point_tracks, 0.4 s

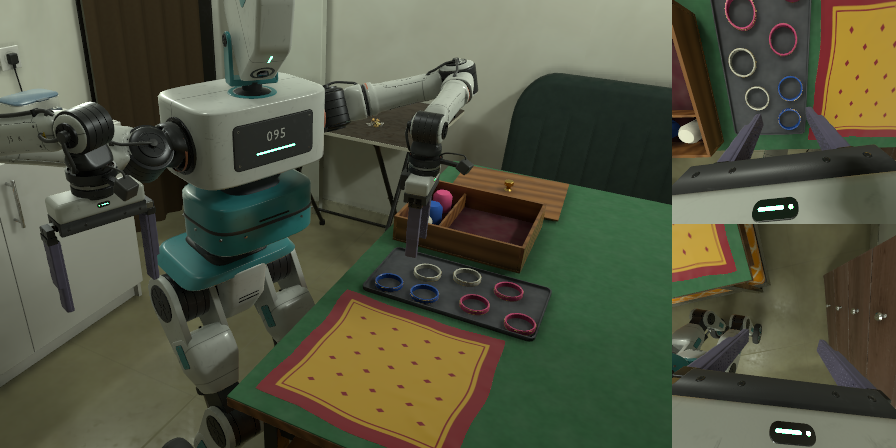R -353 97 948, -3 88 47, -74 30 -61, 128. L 175 38 1313, -3 89 46, -34 42 -84, 80. Base. Camera 766, 3 -88 -47
0: (98.9, 216.8, 0.892)
1: (154.0, 268.3, 0.993)
2: (63.3, 302.3, 0.903)
10: (420.8, 190.4, 1.258)
11: (409.9, 251.3, 1.271)
12: (420.6, 230.6, 1.355)
base: (0.000, 0.000, 0.000)

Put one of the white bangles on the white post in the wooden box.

0: (99.1, 216.5, 0.892)
1: (154.0, 268.1, 0.993)
2: (63.3, 302.0, 0.903)
10: (433.7, 200.2, 1.327)
11: (425.7, 258.2, 1.340)
12: (430.2, 237.1, 1.427)
